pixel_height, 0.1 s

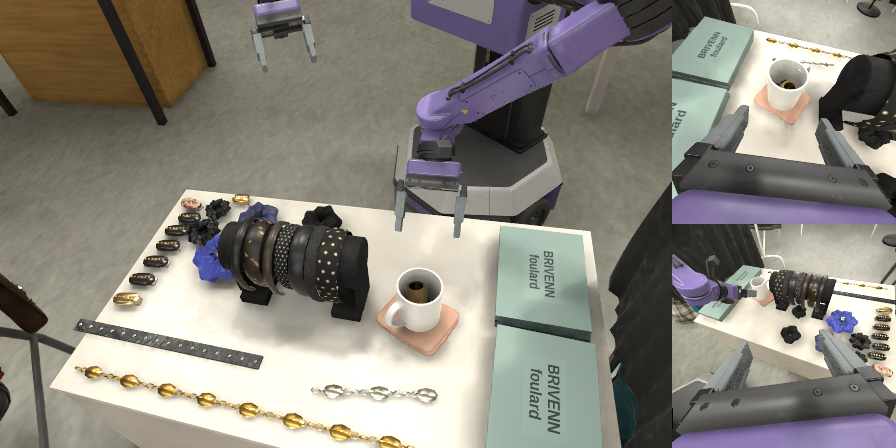R -153 433 890, 17 57 -80, -97 -4 -23, 94. L 94 621 554, -19 65 -74, -97 0 25, 94. Camera 759, -9 73 68, 99 12 0

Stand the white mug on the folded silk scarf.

R288058326 L427223144503500499500
